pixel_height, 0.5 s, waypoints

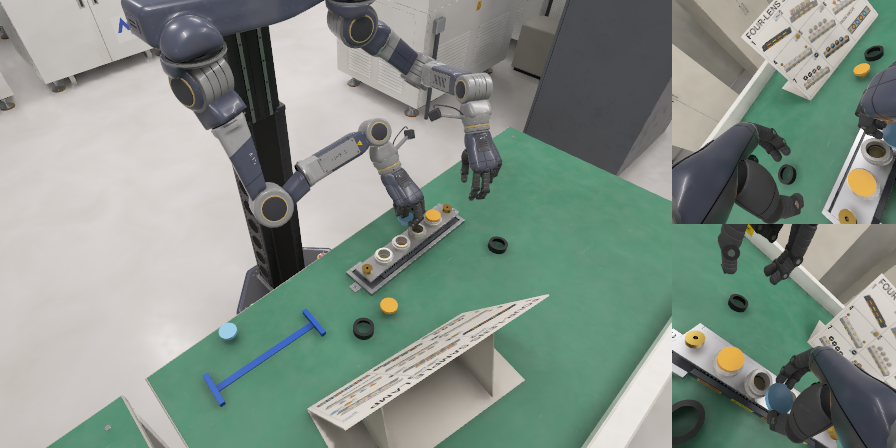R 159 810 807, -1 100 0, 66 0 -75, 34, tips 15 22 124, 24 71 126, 6 72 125, -10 42 56, -22 42 51. L 315 735 830, 0 100 1, -20 -1 98, 51, tips 15 -14 124, 24 -80 125, 6 -80 125, -10 -40 66, -21 -39 60. Base. Camera 906, -2 72 69, 100 3 0

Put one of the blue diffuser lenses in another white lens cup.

R418218086500500499486t502517496i499492498m500492498r500500500l500500500 L469185172t500499500i500500500m500500500r500500500l500500500 B500500500
